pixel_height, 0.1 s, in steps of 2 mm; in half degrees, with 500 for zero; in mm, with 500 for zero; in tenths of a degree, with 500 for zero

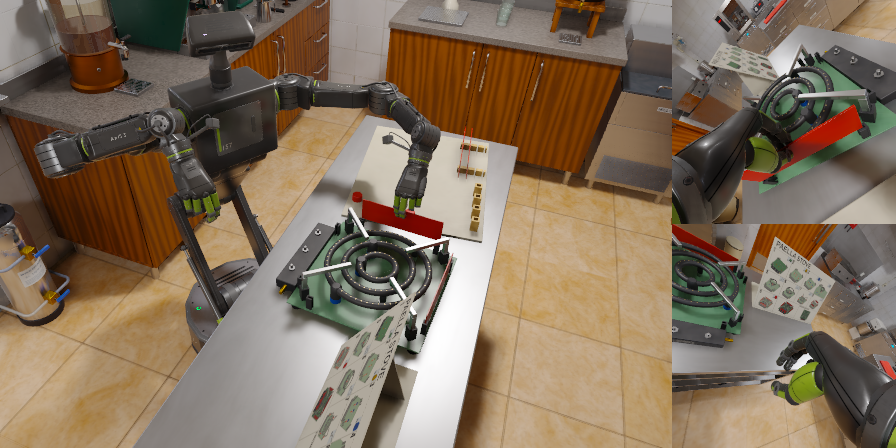R -283 781 937, 0 100 0, 62 0 -78, 24, tips 15 28 125, 23 66 125, 6 66 125, -10 40 66, -22 39 59. L 212 915 1115, 0 100 -8, 39 8 92, 0, tips 14 -40 124, 24 -53 125, 6 -53 125, -10 -43 56, -22 -42 51. Base. Camera 1948, 2 65 76, 100 -3 0

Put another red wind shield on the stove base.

R206211583500500500501t499500500i500500500m500500500r500500500l500500500 L401211517500500501500t502482493i497510495m500509495r500500500l500500500 B500500500
